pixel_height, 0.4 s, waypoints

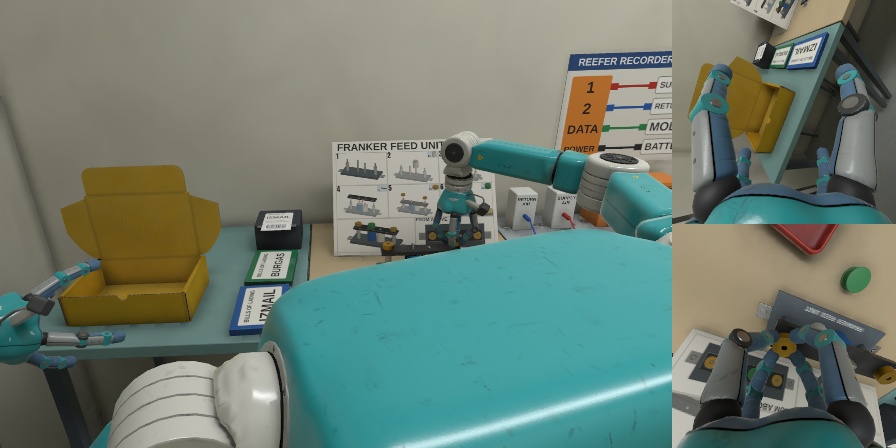R 261 450 934, 0 100 0, -92 0 38, 20, tips 0 -17 123, 17 0 122, 0 17 122, -17 0 123. L -366 349 517, 38 37 85, 87 19 -46, 126, tips 0 73 123, 73 0 123, 0 -73 123, -73 0 123. Base. Camera 532, -1 40 92, 100 3 0

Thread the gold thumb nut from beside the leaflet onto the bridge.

R453239081500507500508t500495500i505500500m500505500r495500500 L079314182 B500500500
